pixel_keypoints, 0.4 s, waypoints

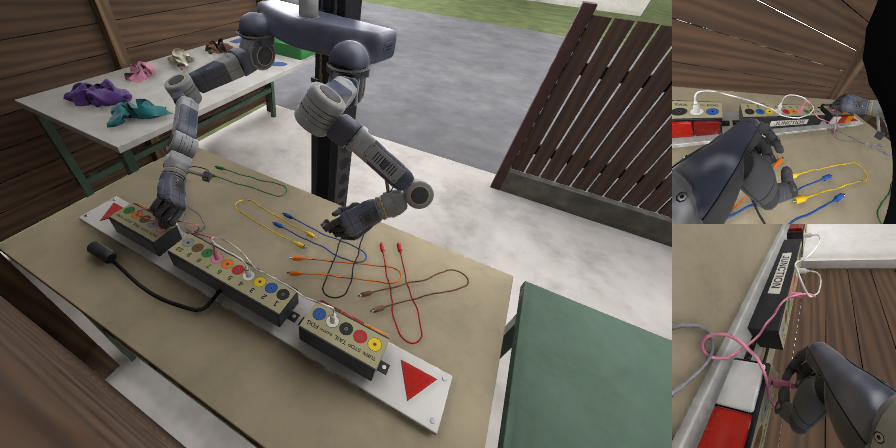R -480 3 837, -59 80 0, 66 49 -57, 1, tips 16 35 106, 18 57 108, 7 45 63, -10 43 57, -22 41 52. L -20 -14 818, -70 5 71, 58 -54 61, 11, tips 18 -28 106, 17 -66 108, 7 -43 74, -10 -40 66, -21 -39 59. Base. Camera 1482, 6 -72 -70

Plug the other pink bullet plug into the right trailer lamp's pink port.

R351453514324504512326508518t506527480i507473478m500500500r500500499l501499500 L526487500496485503487498497t500500500i500499500m500500500r500500500l500500500 B500500500
